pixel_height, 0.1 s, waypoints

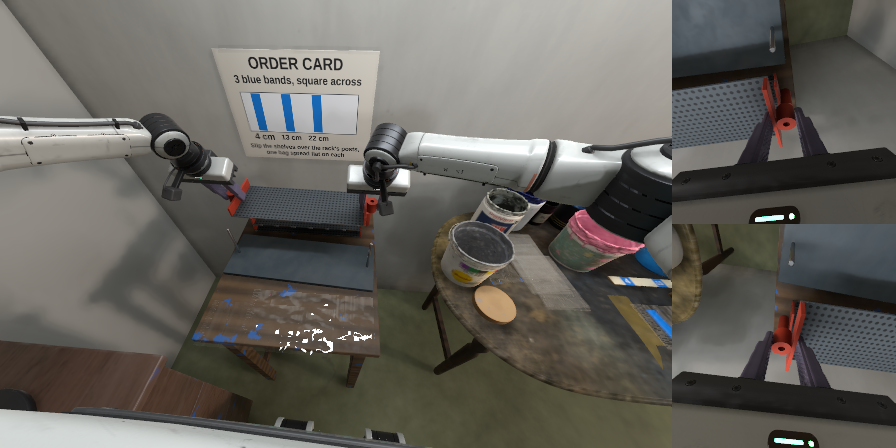R 96 418 462, 5 89 45, -99 0 11, 36. L -296 418 502, 4 89 45, -100 -1 9, 36. Base. Head 6 47. Camera 592, 0 73 68, 100 0 0

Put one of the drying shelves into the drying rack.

R371226173499497501464 L222212173499498499490 B500500500 E501500
